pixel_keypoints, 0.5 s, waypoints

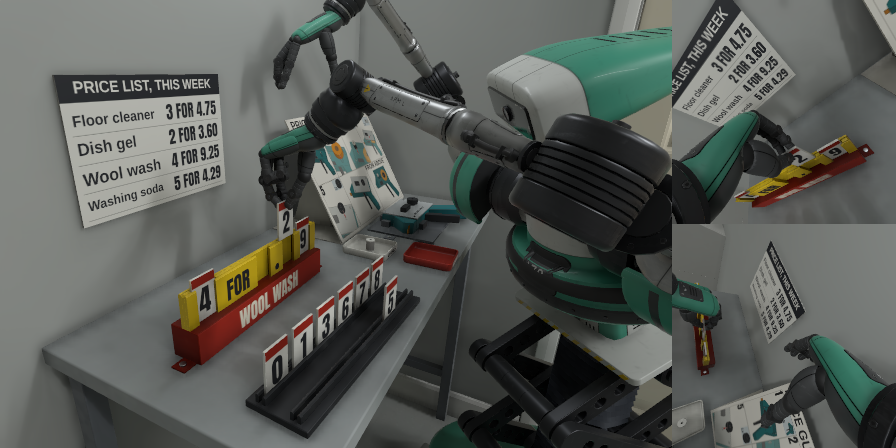R -51 -283 847, -2 94 35, -95 9 -29, 96, tips 15 -12 123, 21 106 124, 4 106 125, -13 107 122, -28 104 102. L -85 -40 704, -14 93 33, 90 26 -35, 0, tips 15 -40 124, 24 -53 125, 6 -54 125, -10 -42 56, -22 -42 51. Base. Camera 1178, 2 -94 -35

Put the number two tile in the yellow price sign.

R474190500 L456359502t503485494i498507498m500506497r500500500l501501501 B500500500
